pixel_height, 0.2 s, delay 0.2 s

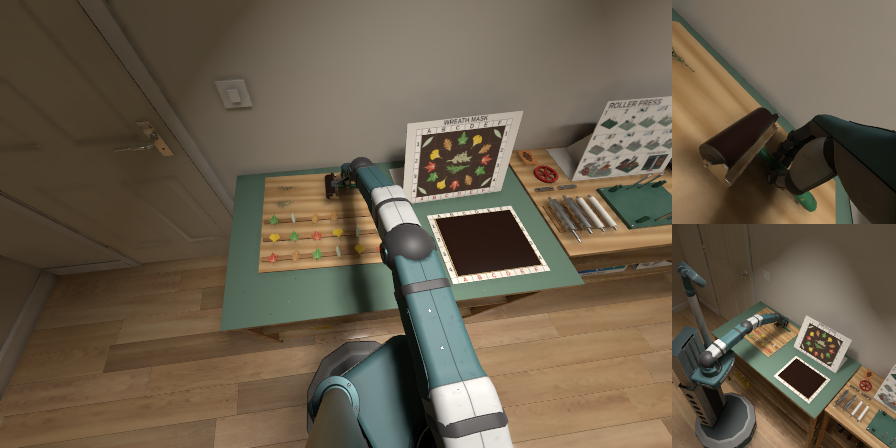R 43 757 620, -1 100 0, -16 0 99, 13, tips 16 31 125, 24 59 125, 6 59 126. Base. Head 58 60. Camera 788, 0 87 50, 100 0 0

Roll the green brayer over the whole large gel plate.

R346184031500500500530t500487500i500516500m500517499 B500500500 E500500
